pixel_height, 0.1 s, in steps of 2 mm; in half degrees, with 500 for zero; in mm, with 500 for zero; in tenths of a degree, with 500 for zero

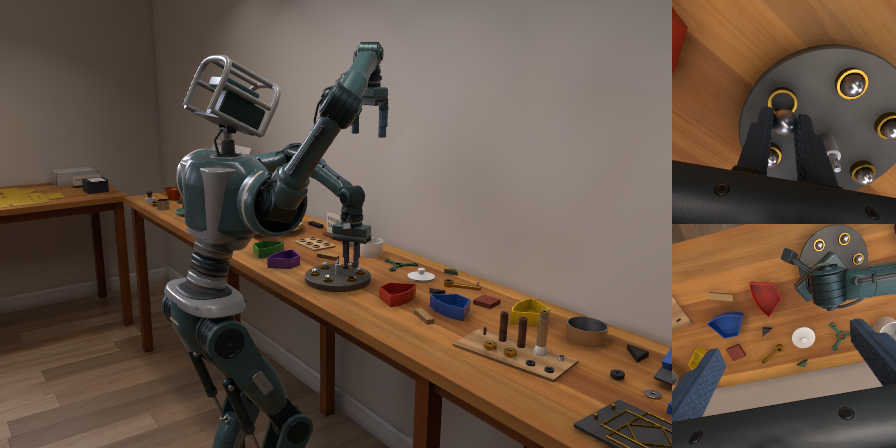R 91 181 1739, 0 100 0, -58 0 81, 110. L 49 589 1810, 0 100 1, -91 -1 41, 20. Base. Camera 1530, 0 25 97, 100 0 0

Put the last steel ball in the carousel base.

R367130675 L350263469500500500480 B500500500
